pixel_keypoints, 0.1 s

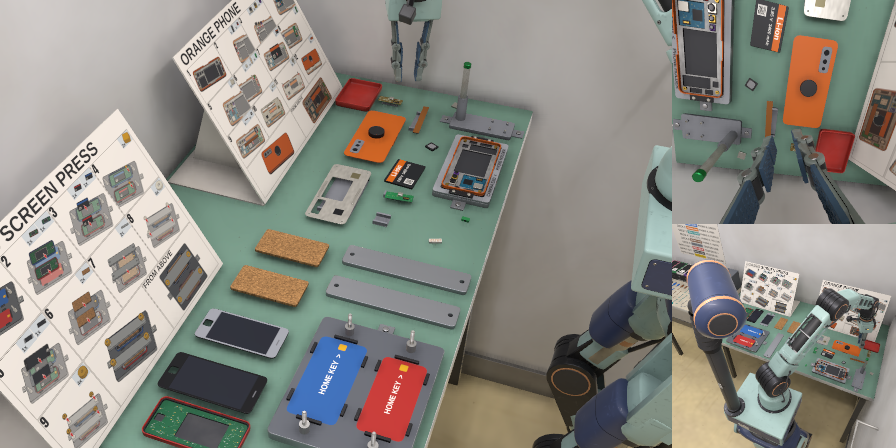R 139 -297 1603, 0 70 71, -100 4 -4, 25. Base. Camera 933, 2 -76 -64

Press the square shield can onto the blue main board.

R589170521596252519574250523 B500500500
